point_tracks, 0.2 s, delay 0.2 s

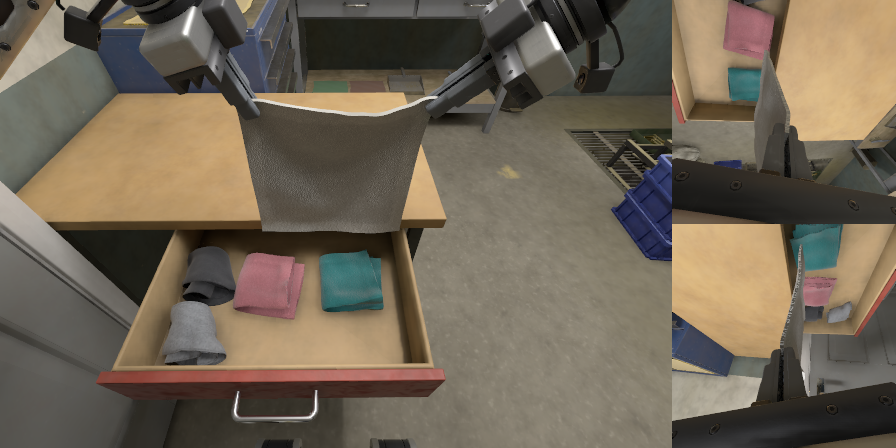R 125 -148 365, -65 34 69, 2 90 -43, 3. L -107 -145 364, 28 41 87, -2 -90 43, 3. Base. Head 0 49. Camera 1230, 0 -66 -75
0: (548.0, 24.8, 0.283)
1: (435.3, 95.6, 0.370)
2: (438.2, 109.0, 0.361)
10: (173.9, 0.6, 0.259)
11: (248.3, 97.6, 0.369)
12: (246.3, 111.3, 0.359)
base: (0.000, 0.000, 0.000)
head: (-0.001, 0.851)

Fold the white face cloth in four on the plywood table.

0: (535.4, 45.7, 0.301)
1: (430.9, 110.3, 0.387)
2: (433.4, 121.8, 0.378)
10: (182.4, 25.2, 0.276)
11: (250.5, 112.7, 0.385)
12: (248.7, 124.5, 0.376)
head: (-0.003, 0.853)
